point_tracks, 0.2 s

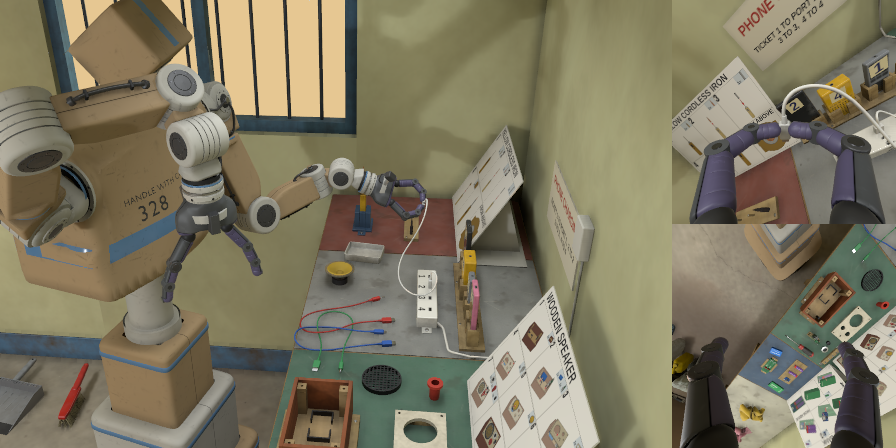R -192 88 1104, 1 88 48, 87 -24 42, 126, tips 0 -74 146, 0 74 147. L 234 -51 1849, 94 34 11, -26 86 -45, 7, tips 0 13 129, 0 -11 130. Base. Camera 1854, -1 -88 -48
0: (204.9, 211.3, 1.047)
1: (166.9, 292.5, 1.073)
2: (255.4, 266.9, 1.135)
3: (0.000, -0.074, 0.146)
4: (0.000, 0.074, 0.147)
10: (381.8, 187.9, 1.836)
11: (423.3, 207.9, 1.843)
12: (425.4, 199.3, 1.855)
13: (0.000, 0.013, 0.129)
14: (0.000, -0.011, 0.130)
base: (0.000, 0.000, 0.000)

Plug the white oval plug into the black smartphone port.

10: (391.7, 187.7, 1.836)
11: (435.2, 203.6, 1.836)
12: (435.9, 198.0, 1.849)
13: (0.000, -0.001, 0.121)
14: (0.000, 0.012, 0.114)
